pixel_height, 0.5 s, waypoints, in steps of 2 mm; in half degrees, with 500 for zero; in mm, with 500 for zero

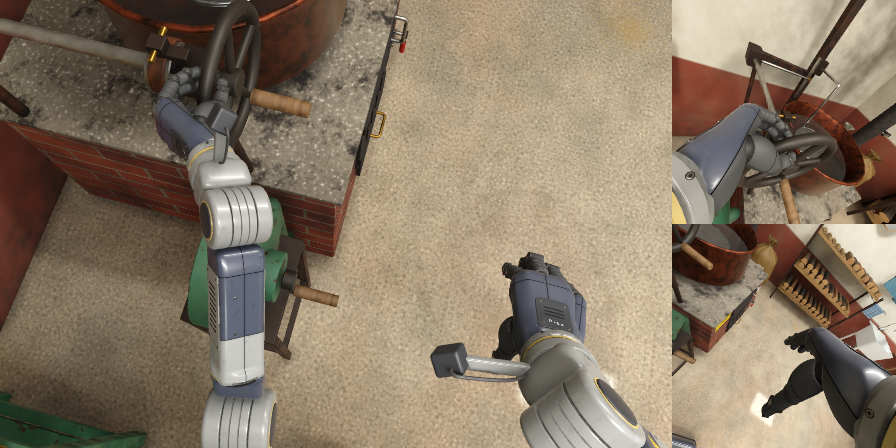R 208 666 90, 0 100 0, 26 0 97, 96, tips 15 -12 123, 21 106 124, 4 106 125, -13 107 122, -28 104 102. L -166 679 406, 22 44 87, 97 0 -25, 15, tips 15 -29 124, 24 -63 125, 7 -55 126, -10 -40 66, -22 -39 60. Camera 1906, 1 96 29, 100 -1 0

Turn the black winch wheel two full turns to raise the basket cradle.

R505315620 L207082613500500500485t505461482i496523491m499515491r500500495l501499497
